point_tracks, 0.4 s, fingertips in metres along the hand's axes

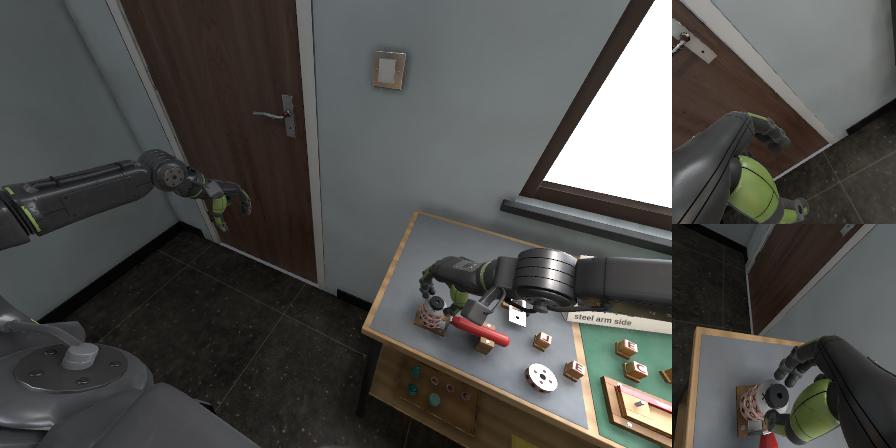R 210 157 541, 0 73 68, -50 -59 63, 34, tips 15 22 124, 24 71 126, 6 71 126, -10 40 66, -21 39 59. L -266 -16 695, 1 74 67, -45 60 -66, 60, tips 15 -9 125, 24 -84 125, 6 -84 126, -10 -40 66, -22 -39 59. Base. Camera 562, 0 -74 -67
0: (455.5, 262.9, 0.459)
1: (447.6, 310.3, 0.524)
2: (427.8, 289.8, 0.558)
3 thumb: (0.015, 0.022, 0.124)
4 index: (0.024, 0.071, 0.126)
5 middle: (0.006, 0.071, 0.126)
6 ring: (-0.010, 0.040, 0.066)
7 little: (-0.021, 0.039, 0.059)
10: (220.4, 178.1, 0.614)
11: (222.9, 226.4, 0.669)
12: (244.3, 208.4, 0.722)
13 thumb: (0.015, -0.009, 0.125)
14 index: (0.024, -0.084, 0.125)
15 middle: (0.006, -0.084, 0.126)
16 ring: (-0.010, -0.040, 0.066)
17 little: (-0.022, -0.039, 0.059)
base: (0.000, 0.000, 0.000)

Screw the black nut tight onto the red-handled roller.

0: (455.0, 262.2, 0.462)
1: (444.4, 307.1, 0.530)
2: (430.2, 291.5, 0.557)
3 thumb: (0.015, 0.029, 0.124)
4 index: (0.024, 0.063, 0.126)
5 middle: (0.006, 0.064, 0.126)
7 little: (-0.021, 0.040, 0.059)
10: (220.4, 178.0, 0.614)
11: (222.8, 226.4, 0.669)
12: (244.3, 208.4, 0.722)
13 thumb: (0.015, -0.009, 0.124)
14 index: (0.024, -0.085, 0.125)
15 middle: (0.006, -0.085, 0.126)
17 little: (-0.021, -0.039, 0.059)
